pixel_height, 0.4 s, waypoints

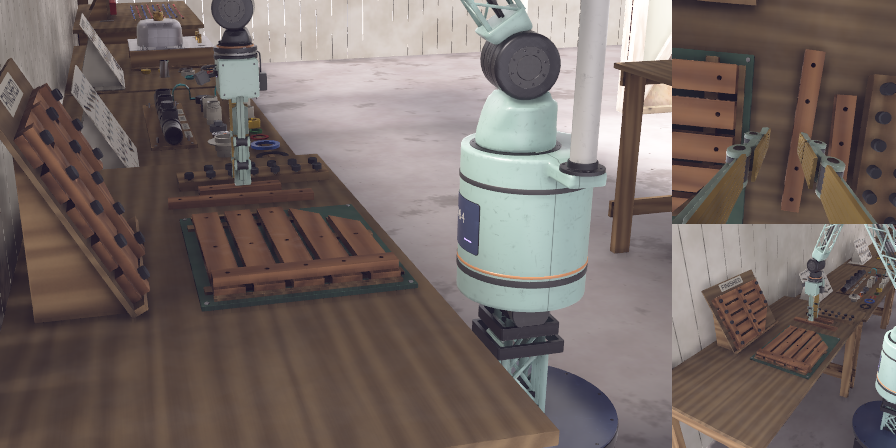R -209 531 1878, 0 100 -2, -19 2 98, 46. Base. Camera 613, 0 33 94, 100 1 0

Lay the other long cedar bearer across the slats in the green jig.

R237174062503501500500 B500500500
